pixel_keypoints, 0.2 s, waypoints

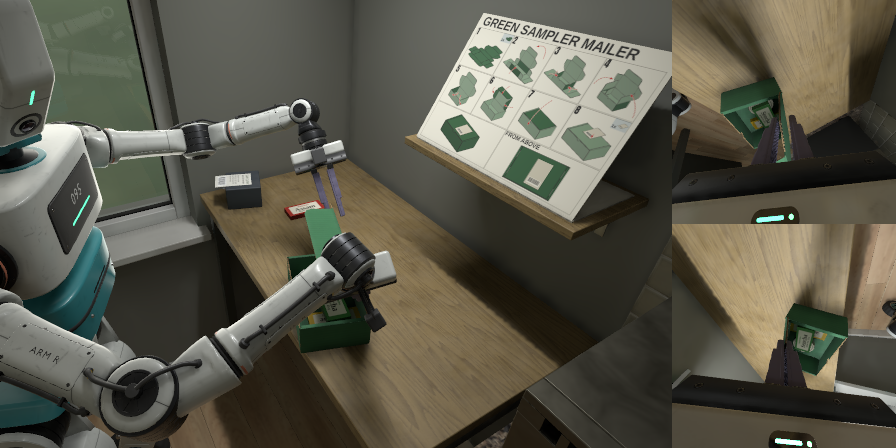R 49 134 868, 13 33 94, -96 29 3, 2. L -1 -26 1100, 29 96 1, 96 -29 4, 19. Base. Camera 775, 2 -83 -56

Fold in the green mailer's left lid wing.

R519584500529600501521604501 L484414500502481500495485501
